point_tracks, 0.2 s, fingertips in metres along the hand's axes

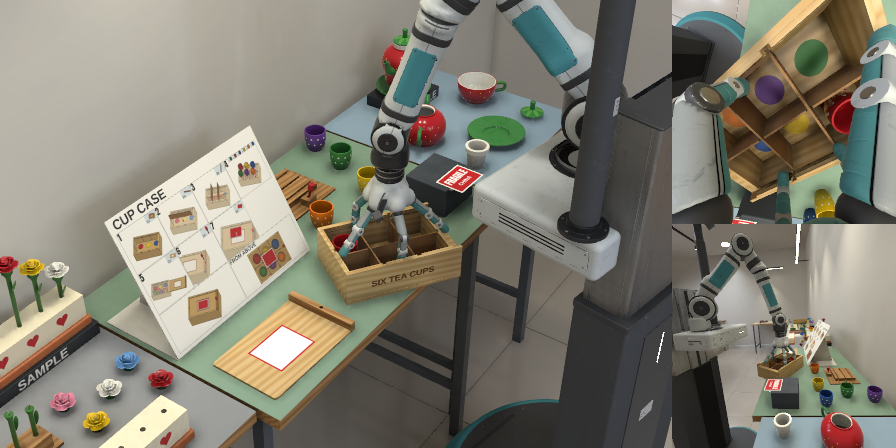R 108 25 2263, 1 81 59, -35 -55 75, 135, tips 0 -72 147, 113 -36 129, 46 61 147, -47 62 147, -112 -36 129. Base. Camera 1435, -1 -81 -59
0: (388.1, 187.3, 2.192)
1: (401.6, 256.3, 2.205)
2: (372.8, 214.4, 2.322)
3 thumb: (0.000, -0.072, 0.147)
4 index: (0.113, -0.036, 0.129)
5 middle: (0.046, 0.061, 0.147)
6 ring: (-0.047, 0.062, 0.147)
7 little: (-0.112, -0.036, 0.129)
base: (0.000, 0.000, 0.000)

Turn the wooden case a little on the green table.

0: (388.1, 187.6, 2.193)
1: (403.6, 259.9, 2.197)
2: (371.0, 211.6, 2.332)
3 thumb: (0.000, -0.099, 0.139)
4 index: (0.112, -0.037, 0.130)
5 middle: (0.050, 0.084, 0.140)
6 ring: (-0.051, 0.079, 0.142)
7 little: (-0.112, -0.036, 0.130)
